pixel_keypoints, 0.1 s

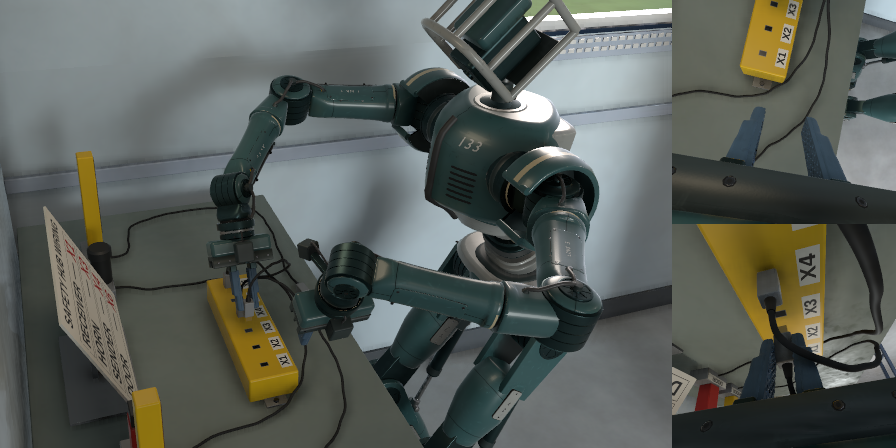R -163 145 1417, 14 99 5, 93 -15 35, 17. L -27 170 1201, -22 52 83, 93 -15 35, 38. Base. Camera 1775, 5 -86 -50

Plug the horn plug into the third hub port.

R402522502406619504416616500 L499611500499655500464667500 B500500500
